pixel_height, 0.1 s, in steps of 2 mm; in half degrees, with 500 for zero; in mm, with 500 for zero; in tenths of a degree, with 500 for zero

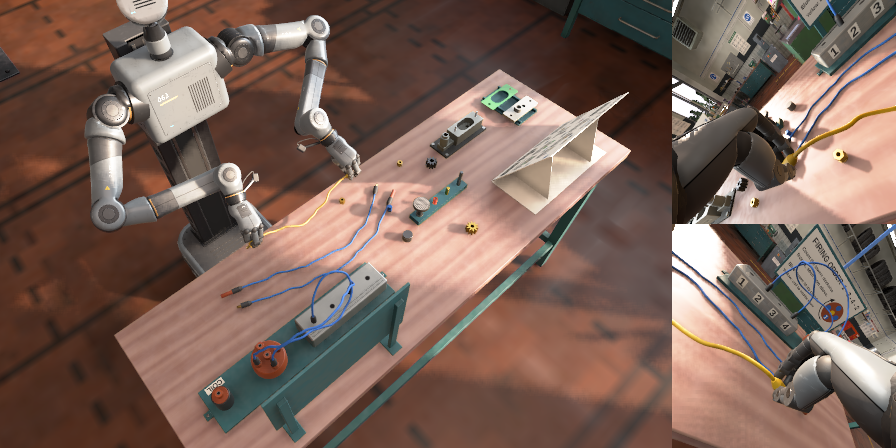R -293 1323 819, -4 97 -25, 57 -18 -80, 9, tips 14 30 124, 24 56 126, 6 54 124, -14 43 56. L 9 1316 1072, 25 97 2, -71 17 68, 9, tips 14 -29 124, 24 -55 125, 6 -54 124, -13 -42 57. Base. Camera 2282, -2 83 55, 100 3 0

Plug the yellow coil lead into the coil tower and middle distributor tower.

R253236487509503486491t505519495i499487495m500494497r500500500 L346171492487497511491t504482495i499512495m500506497r500501501 B500500500
